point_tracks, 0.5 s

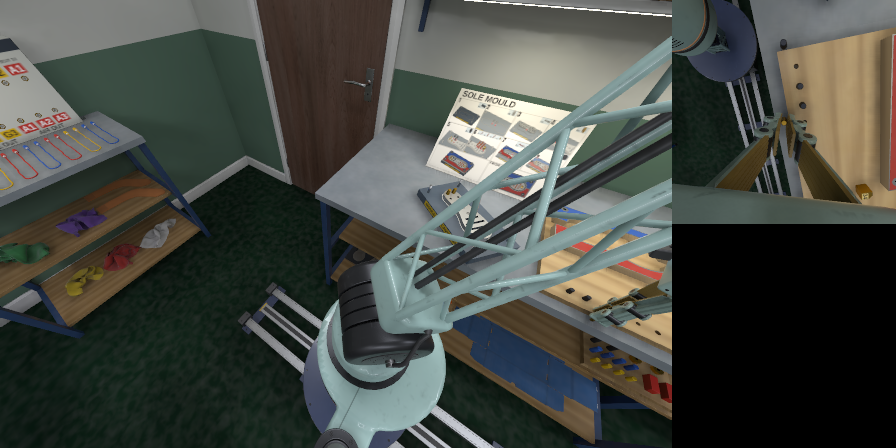R 647 216 534, 0 63 78, 80 -47 38, 10. Base. Camera 595, 0 -63 -77
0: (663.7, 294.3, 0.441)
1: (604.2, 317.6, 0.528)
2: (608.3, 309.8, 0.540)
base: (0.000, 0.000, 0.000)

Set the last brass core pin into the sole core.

0: (643.0, 263.9, 0.438)
1: (587.1, 290.9, 0.528)
2: (590.9, 286.3, 0.535)
